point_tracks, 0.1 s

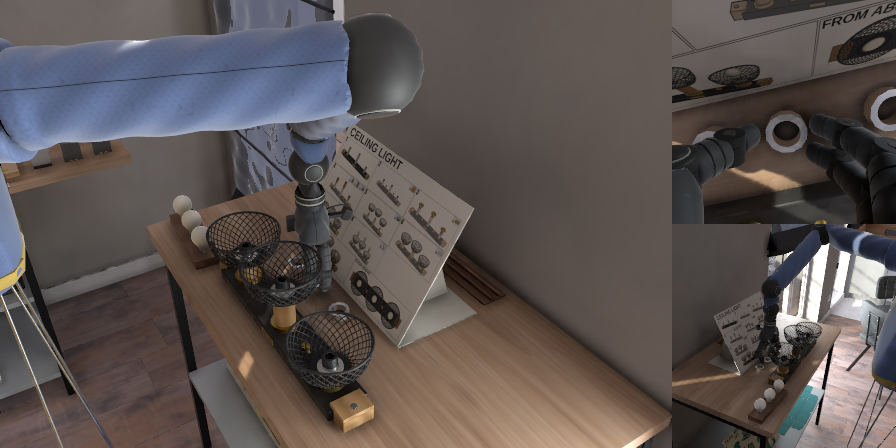R -48 107 1370, 1 83 56, 22 54 -81, 45, tips 0 -34 177, 15 33 178, -15 33 178. Base. Camera 877, -2 -83 -55
0: (310.4, 226.6, 1.303)
1: (309.4, 264.4, 1.397)
2: (315.4, 283.1, 1.344)
3: (0.000, -0.034, 0.177)
4: (0.015, 0.033, 0.178)
5: (-0.015, 0.033, 0.178)
base: (0.000, 0.000, 0.000)

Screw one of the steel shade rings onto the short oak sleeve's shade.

0: (310.3, 229.5, 1.306)
1: (309.5, 266.8, 1.400)
2: (315.5, 285.6, 1.347)
3: (0.000, -0.035, 0.177)
4: (0.015, 0.034, 0.178)
